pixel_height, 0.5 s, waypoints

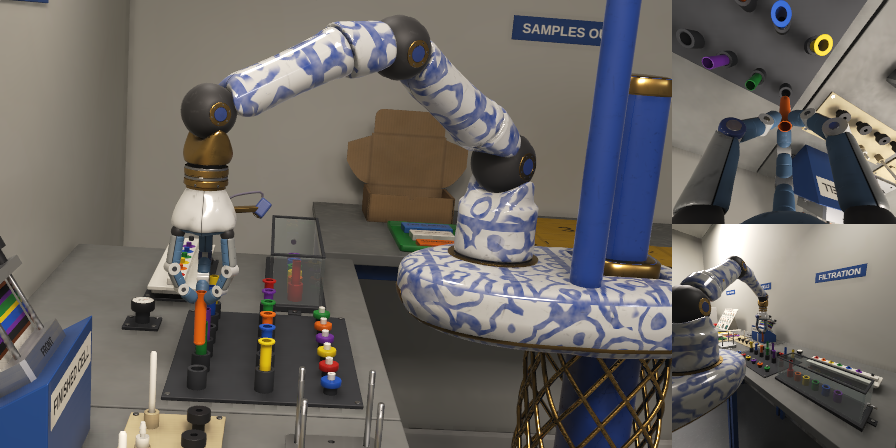R -160 373 1225, 0 100 0, 5 0 -100, 10, tips 0 -12 146, 12 7 146, -12 7 146. Base. Camera 512, 2 21 98, 100 -7 0

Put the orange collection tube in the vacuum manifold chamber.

R229247178500500500490t500512494i485491491m515491491 B500500500
